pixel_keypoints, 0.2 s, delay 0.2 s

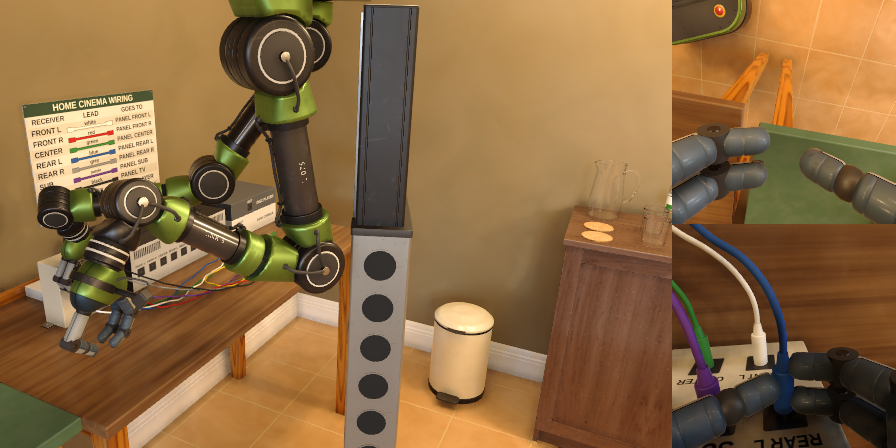R -628 160 1382, -15 95 28, -38 21 -90, 4, tips 0 -11 127, 12 11 130, -12 10 130. L -364 194 876, -14 91 39, -36 32 -88, 18, tips 0 18 129, 12 -17 131, -12 -17 131. Base. Camera 726, 3 -94 -33

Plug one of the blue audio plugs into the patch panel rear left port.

R241526504243593502237596506t500515491i500484489m500485490 L264585500256696498275675502t500500500i500500500m500500500 B500500500
